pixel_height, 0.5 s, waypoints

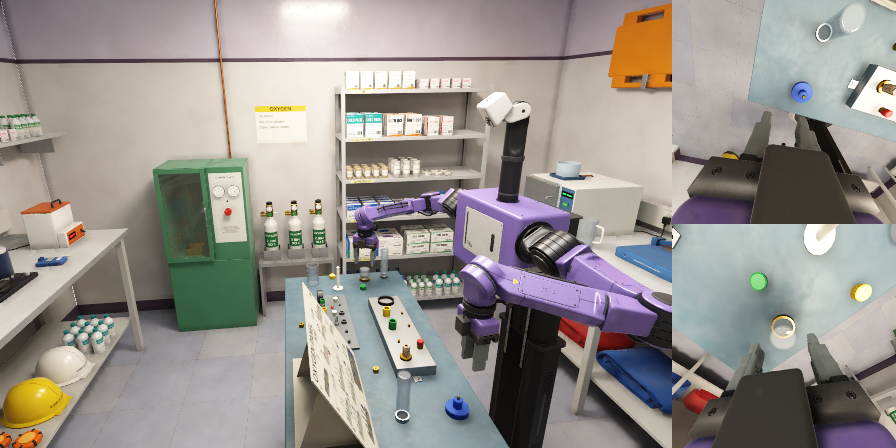R 114 704 1586, 0 100 0, -92 0 39, 63. L 308 590 770, 0 100 0, -23 0 97, 36. Base. Camera 792, 0 32 95, 100 1 0

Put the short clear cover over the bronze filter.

R363271039501500499500 L472358202 B500500500
